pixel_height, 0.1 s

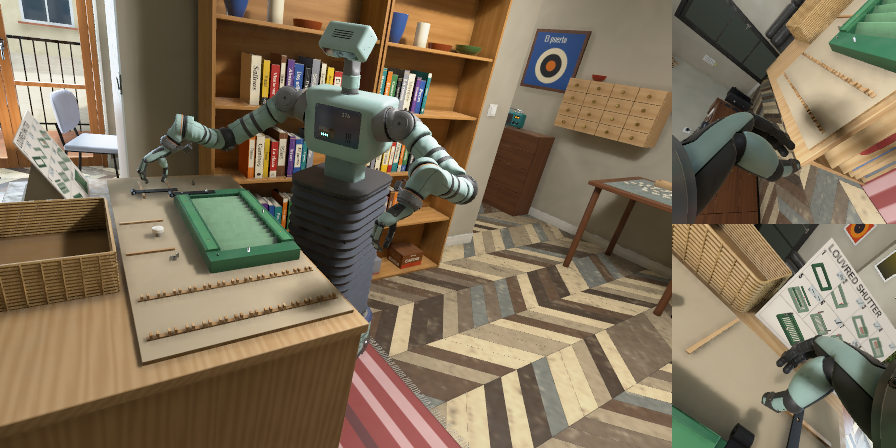R -546 487 1281, -1 100 0, -89 -1 -46, 38, tips 13 14 104, 20 65 105, 6 65 105. L 176 437 890, 0 100 0, 76 -1 64, 12, tips 12 -27 104, 20 -51 105, 6 -52 105. Base. Camera 600, 5 40 91, 99 -13 0

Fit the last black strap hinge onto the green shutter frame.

R153177112500473499500t500500500i500499500m500499500 L381244163500500500499t500500500i500500500m500500500 B500500500
